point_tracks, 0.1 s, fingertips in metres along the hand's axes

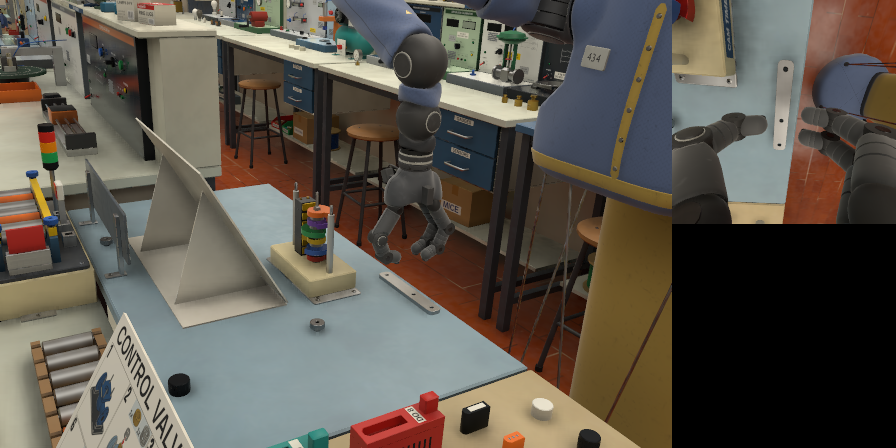R 134 64 1207, -2 93 37, 86 -17 47, 38, tips 0 -31 159, 15 29 160, -15 29 160. Base. Camera 567, 3 -93 -37
0: (411.7, 196.4, 1.162)
1: (394.4, 260.5, 1.193)
2: (419.8, 254.4, 1.221)
3 thumb: (0.000, -0.031, 0.159)
4 index: (0.015, 0.029, 0.160)
5 middle: (-0.015, 0.029, 0.160)
base: (0.000, 0.000, 0.000)

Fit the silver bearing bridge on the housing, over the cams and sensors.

0: (412.9, 204.0, 1.163)
1: (395.5, 267.9, 1.193)
2: (421.1, 261.7, 1.221)
3 thumb: (0.000, -0.031, 0.158)
4 index: (0.015, 0.030, 0.160)
